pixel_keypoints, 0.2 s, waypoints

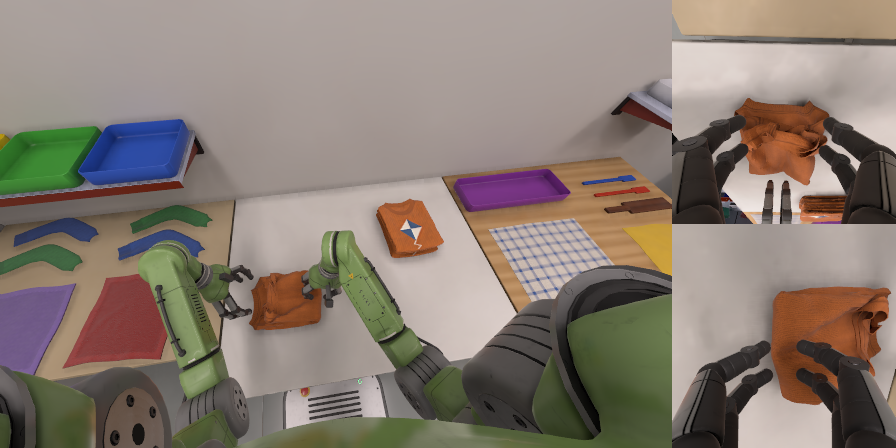R -53 200 744, -24 58 78, -96 -6 -26, 28, tips 18 -22 147, 18 22 146, -18 22 146, -18 -22 147. L -268 205 715, 34 50 80, -14 -81 57, 86, tips 18 51 147, 18 -51 147, -18 -51 147, -18 51 147. Base. Head -8 55. Camera 1608, 0 -57 -82

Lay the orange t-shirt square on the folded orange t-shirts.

R490572500488597499476598502t500500500i500500501m500500501r500499500 L377585499408576503406633496t500500500i500500500m500500500r500500500 B500500500
